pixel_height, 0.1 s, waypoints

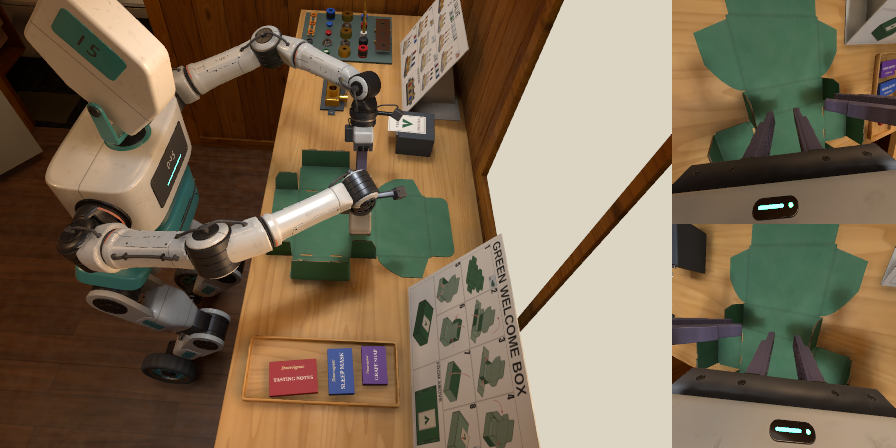R 85 930 678, 8 92 37, -1 38 -93, 35. L 88 929 800, 1 92 -39, -3 -39 -92, 35. Base. Camera 1029, 2 81 58, 100 -2 0

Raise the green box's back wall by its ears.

R358224106484503493500 L358176108517500497500 B500500500
